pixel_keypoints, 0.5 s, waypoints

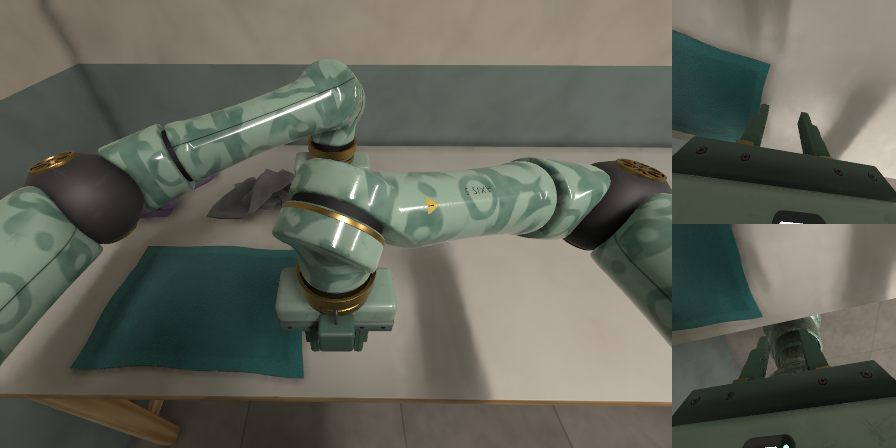R 1 144 354, 1 71 70, 100 0 -1, 42. L -6 -12 508, 0 71 70, 100 -1 1, 42. Base. Head 0 45. Camera 1300, 0 -71 -71

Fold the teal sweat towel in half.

R499591500 L495402500 B504545501 E500501
